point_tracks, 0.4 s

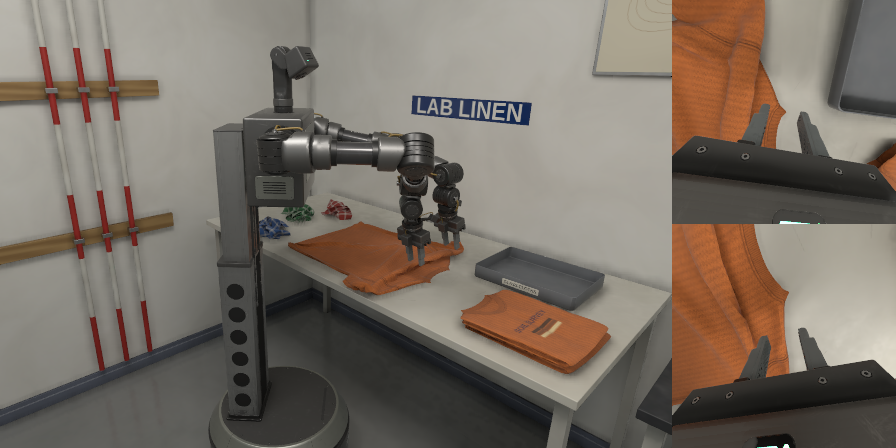R 277 123 1603, 16 88 45, 62 27 -74, 40. L 436 75 1747, 21 85 49, 62 27 -74, 40. Base. Camera 736, 1 -95 -32
0: (412.1, 228.4, 1.549)
1: (408.6, 255.8, 1.626)
2: (421.5, 261.4, 1.581)
10: (447.5, 215.7, 1.688)
11: (456.9, 245.3, 1.725)
12: (444.2, 240.5, 1.769)
base: (0.000, 0.000, 0.000)

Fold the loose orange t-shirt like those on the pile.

0: (414.7, 230.0, 1.557)
1: (411.0, 257.0, 1.635)
2: (424.8, 262.2, 1.593)
10: (446.2, 218.6, 1.678)
11: (455.6, 248.2, 1.715)
12: (442.2, 243.7, 1.757)
base: (0.000, 0.000, -0.001)
